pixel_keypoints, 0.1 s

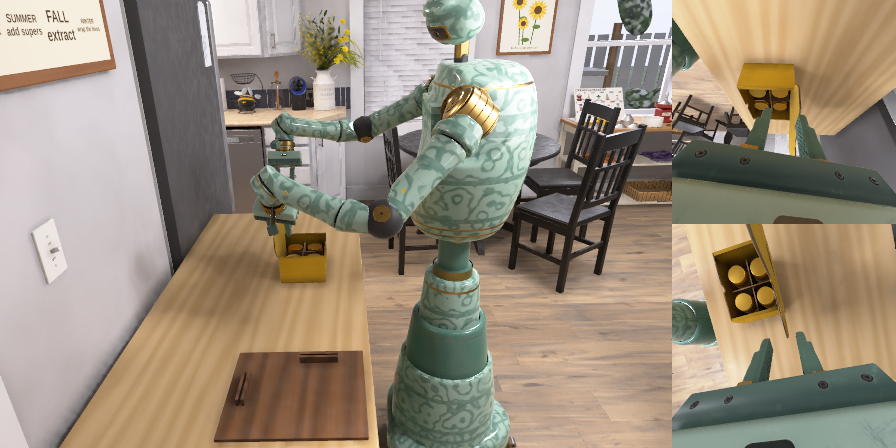R -174 -126 1590, 0 100 2, -100 0 4, 34. L -154 18 1298, 3 55 84, -98 -14 13, 34. Base. Camera 1597, -3 -92 -39

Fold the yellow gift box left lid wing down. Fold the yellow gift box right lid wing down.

R448391500 L432474491429507493449508497 B500500500
